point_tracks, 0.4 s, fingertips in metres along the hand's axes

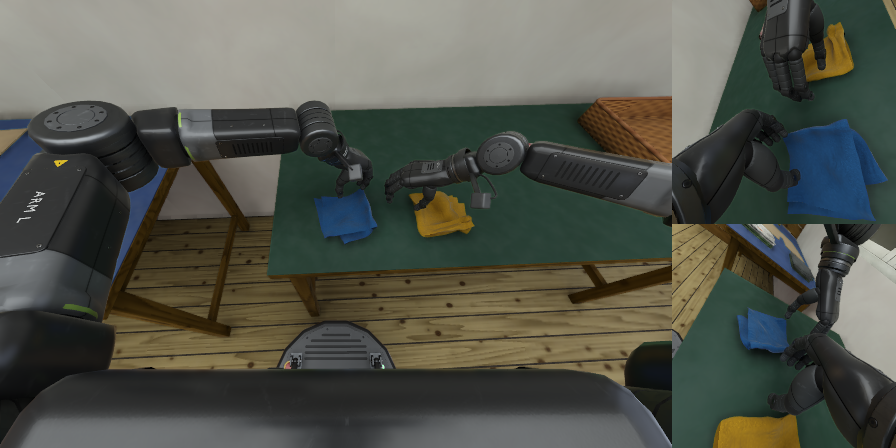R 173 -56 568, -9 48 87, -94 -33 8, 54, tips 15 12 125, 21 82 125, 4 81 125, -12 82 122, -27 83 110. L 41 -92 590, -10 55 83, -83 42 -37, 54, tips 15 -12 124, 21 -82 125, 4 -82 125, -12 -82 122, -28 -84 109. Base. Head 0 54. Camera 1333, 0 -52 -85
0: (424.1, 168.4, 0.463)
1: (417.3, 205.9, 0.565)
2: (389.1, 196.3, 0.571)
3 thumb: (0.015, 0.012, 0.125)
4 index: (0.021, 0.082, 0.125)
5 middle: (0.004, 0.081, 0.125)
6 ring: (-0.012, 0.082, 0.122)
7 little: (-0.027, 0.083, 0.110)
10: (359.0, 151.0, 0.491)
11: (339.0, 193.3, 0.577)
12: (361.7, 183.1, 0.604)
13 thumb: (0.015, -0.012, 0.124)
14 index: (0.021, -0.082, 0.125)
15 middle: (0.004, -0.082, 0.125)
16 ring: (-0.012, -0.082, 0.122)
17 little: (-0.028, -0.084, 0.109)
base: (0.000, 0.000, 0.000)
head: (-0.001, 0.949)

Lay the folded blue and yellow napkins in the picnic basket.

0: (436.4, 164.7, 0.467)
1: (432.3, 206.3, 0.559)
2: (405.2, 193.2, 0.581)
6 ring: (-0.013, 0.081, 0.122)
10: (349.5, 155.8, 0.482)
11: (337.5, 200.3, 0.569)
12: (355.6, 183.6, 0.599)
15 middle: (0.003, -0.082, 0.125)
